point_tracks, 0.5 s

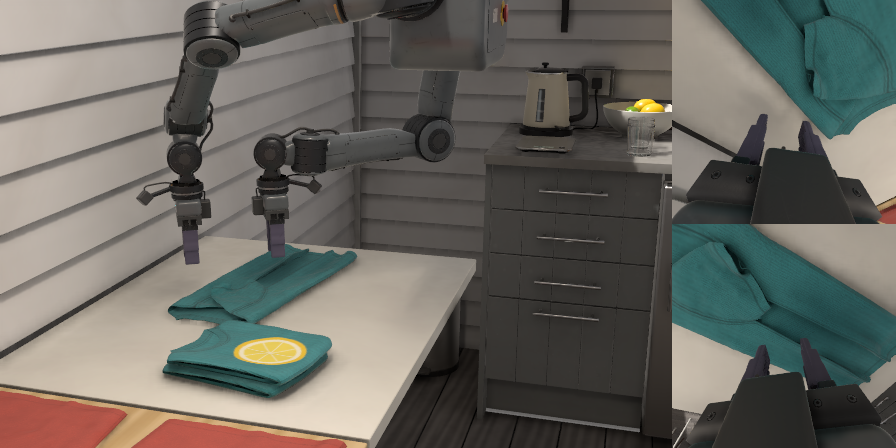R -128 52 1950, 3 97 23, -20 -22 95, 45. L -302 64 1907, 3 97 24, 20 23 -95, 46. Base. Camera 647, -1 -96 -26
0: (272.6, 192.2, 1.922)
1: (277.4, 251.2, 1.919)
2: (273.2, 243.5, 1.981)
10: (186.3, 197.6, 1.878)
11: (191.3, 257.9, 1.875)
12: (189.6, 249.7, 1.938)
base: (0.000, 0.000, 0.000)

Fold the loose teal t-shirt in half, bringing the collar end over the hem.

0: (264.6, 196.8, 1.882)
1: (265.4, 257.1, 1.882)
2: (267.2, 248.0, 1.945)
10: (187.4, 197.4, 1.879)
11: (188.4, 257.9, 1.879)
12: (192.6, 248.5, 1.943)
